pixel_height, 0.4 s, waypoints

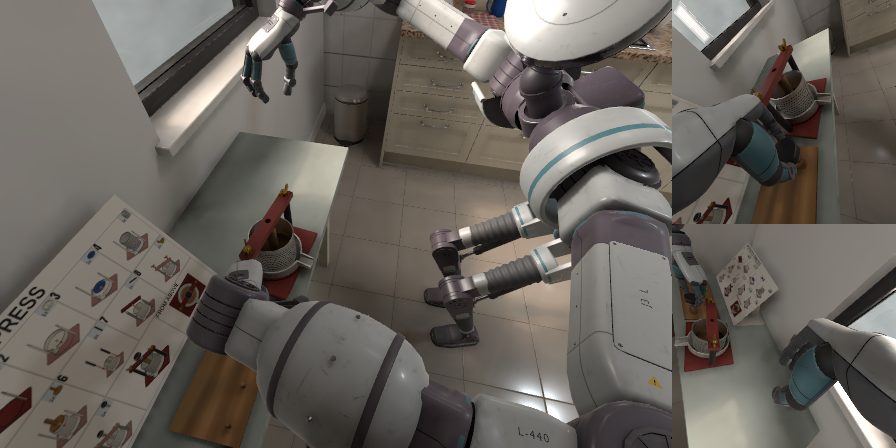R -143 390 750, 0 100 -1, -87 0 -50, 41, tips 21 27 153, 30 89 154, 6 89 154. L -151 617 288, 0 100 0, 32 0 -95, 25, tips 22 -26 153, 23 -89 155, 9 -53 86. Base. Camera 715, 2 77 64, 100 -2 0

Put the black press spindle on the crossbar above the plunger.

R274090325500500500501t500500500i500500500m500500500 L251288166499500500485t502475494i503524494m500500494 B501500500
